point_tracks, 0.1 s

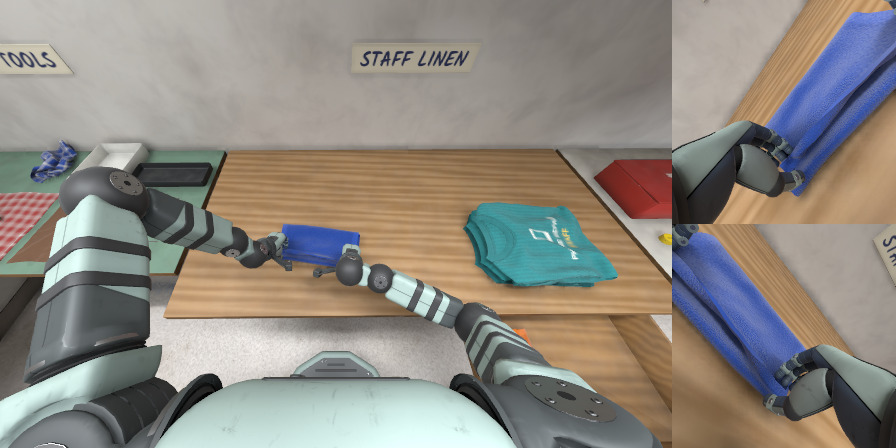R 36 126 749, 0 55 84, 16 -83 54, 23, tips 12 22 104, 17 57 105, 3 57 105, -11 58 102. L -180 92 773, 0 54 84, -16 83 -53, 23, tips 12 -22 104, 18 -58 105, 3 -58 105, -11 -58 102. Base. Head 0 55. Camera 1517, 0 -57 -82
0: (347.7, 244.4, 0.648)
1: (345.1, 267.6, 0.737)
2: (346.8, 255.6, 0.760)
3: (0.012, 0.022, 0.104)
4: (0.017, 0.057, 0.105)
5: (0.003, 0.057, 0.105)
6: (-0.011, 0.058, 0.102)
10: (273.6, 232.4, 0.672)
11: (279.9, 256.1, 0.762)
12: (283.5, 244.6, 0.785)
13: (0.012, -0.022, 0.104)
14: (0.018, -0.058, 0.105)
15: (0.003, -0.058, 0.105)
16: (-0.011, -0.058, 0.102)
base: (0.000, 0.000, 0.000)
head: (0.000, 0.960)

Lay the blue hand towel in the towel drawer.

0: (347.3, 246.5, 0.643)
1: (344.8, 271.4, 0.728)
2: (346.6, 258.3, 0.755)
3: (0.012, 0.019, 0.104)
4: (0.017, 0.058, 0.106)
5: (0.004, 0.059, 0.105)
6: (-0.011, 0.060, 0.102)
10: (273.0, 234.4, 0.668)
11: (278.8, 259.7, 0.753)
12: (282.8, 247.2, 0.780)
13: (0.012, -0.020, 0.104)
14: (0.018, -0.060, 0.105)
15: (0.003, -0.060, 0.105)
16: (-0.011, -0.060, 0.102)
head: (0.000, 0.957)
